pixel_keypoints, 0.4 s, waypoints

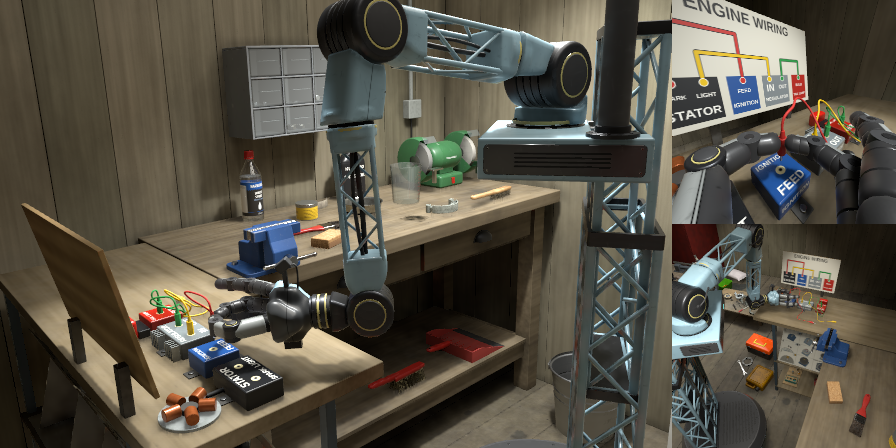R -215 166 1051, -99 8 9, 7 -25 97, 4, tips 0 -16 159, 30 94 176, 0 11 161, -30 94 177. Base. Camera 510, -4 -97 -25

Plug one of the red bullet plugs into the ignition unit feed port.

R444632500376642502379636497t500510494i500498501m500485491r500498500 B500500500
